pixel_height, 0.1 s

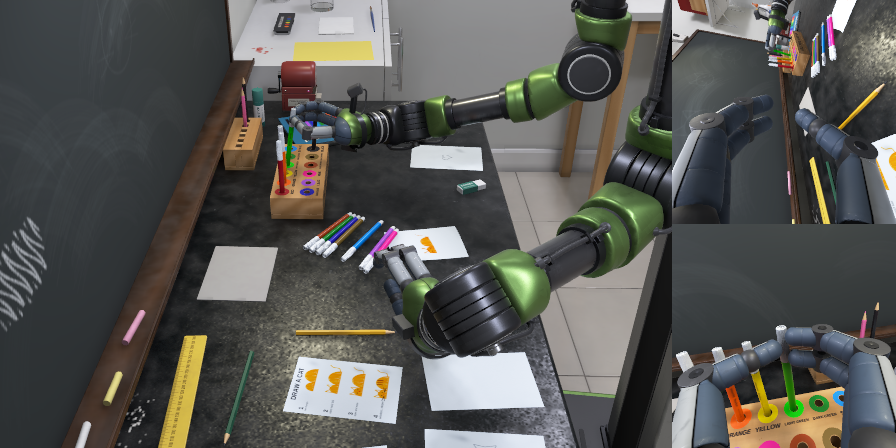R -93 585 1294, -98 -12 18, 17 2 98, 3, tips 0 -11 129, 12 10 130, -12 11 130. L 62 577 782, -33 15 93, 12 99 -12, 22, tips 0 20 146, 12 -19 147, -12 -18 146. Base. Camera 734, -1 54 84, 100 2 0

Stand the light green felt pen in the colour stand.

R287116148499500493497t500502499i500497498m500498499 L390274157500500500499t500499500i500500500m500500500 B500500500
